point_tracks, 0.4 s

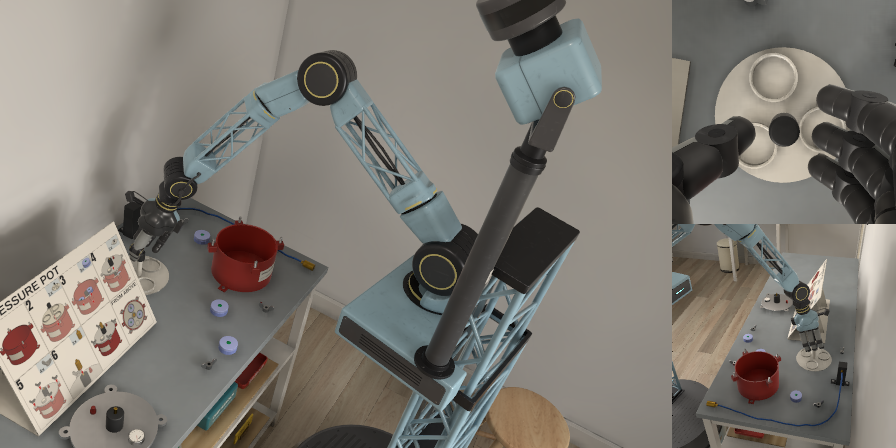R -531 64 1867, -51 64 57, 26 -52 81, 43, tips 0 -34 176, 30 32 178, 0 32 178, -30 32 178. Camera 1355, 23 -78 -58
0: (156.9, 217.9, 1.798)
1: (135.4, 252.7, 1.841)
2: (146.7, 240.1, 1.892)
3: (0.000, -0.034, 0.176)
4: (0.030, 0.032, 0.178)
5: (0.000, 0.032, 0.178)
6: (-0.030, 0.032, 0.178)

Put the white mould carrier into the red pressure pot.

0: (156.6, 223.9, 1.809)
1: (135.2, 258.4, 1.852)
2: (146.4, 245.6, 1.904)
3: (0.000, -0.035, 0.176)
